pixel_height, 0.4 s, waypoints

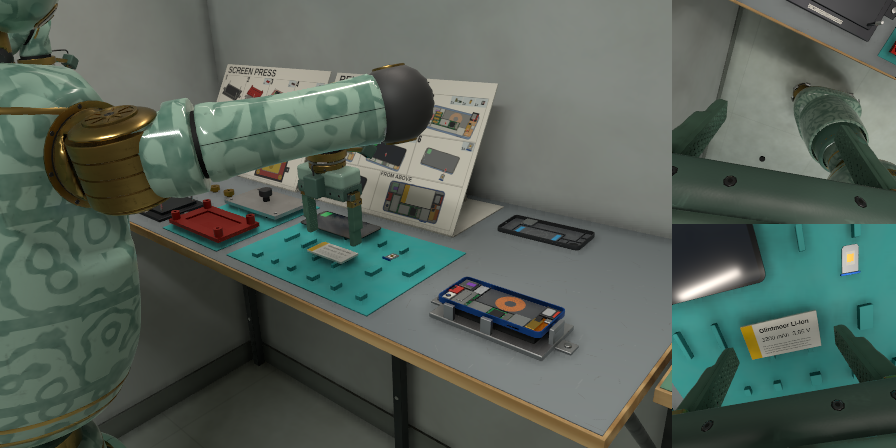R -33 411 964, 1 100 0, 71 -1 -70, 98. L -599 251 1197, 0 100 0, 82 0 -57, 110. Base. Camera 463, -3 38 92, 100 7 0

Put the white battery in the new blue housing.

R331235040501500500500 L054132212500500500500
